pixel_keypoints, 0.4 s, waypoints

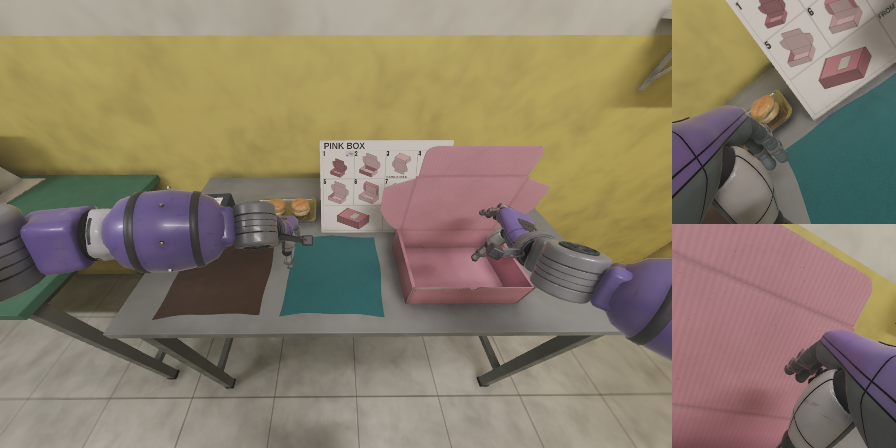R 347 24 541, -5 29 96, 38 -88 28, 96, tips 15 -12 123, 21 106 124, 4 106 125, -13 107 122. L -112 66 580, 0 70 71, -3 71 -70, 69, tips 15 -5 125, 21 -89 126, 4 -89 125, -12 -90 122. Base. Head 0 45. Camera 581, 0 -71 -71

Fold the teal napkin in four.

R594470543573549470575490532t500500500i500500500r500500500 L448486500t500500500i500500500m500500500r500500500 B500500500
